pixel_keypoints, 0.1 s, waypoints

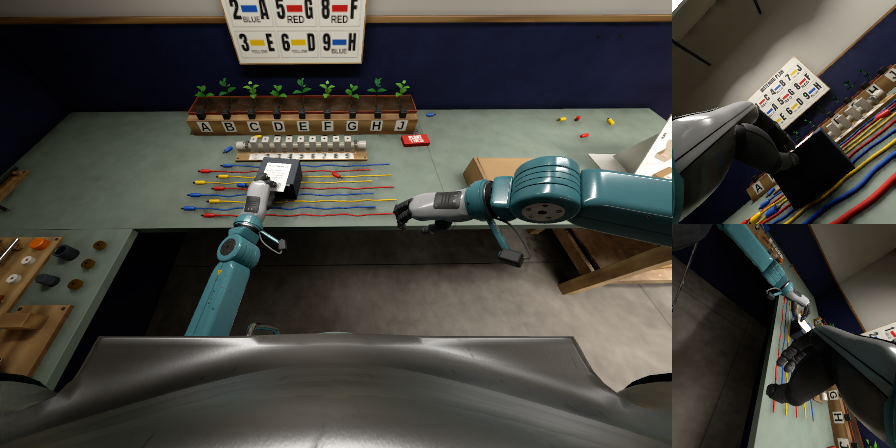R 171 6 486, 0 36 93, -94 -31 12, 31, tips 15 24 124, 21 70 126, 4 70 125. L -183 -103 642, 7 -37 93, -5 92 38, 7, tips 15 -34 125, 21 -54 126, 4 -57 126. Base. Head 0 57. Camera 565, 0 -54 -84

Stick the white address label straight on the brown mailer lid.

R601466500587507501567498499t500500501i500500500m500500500 L419462498436450496435440501t500494500i500503500m500506500 B500501500 E503500
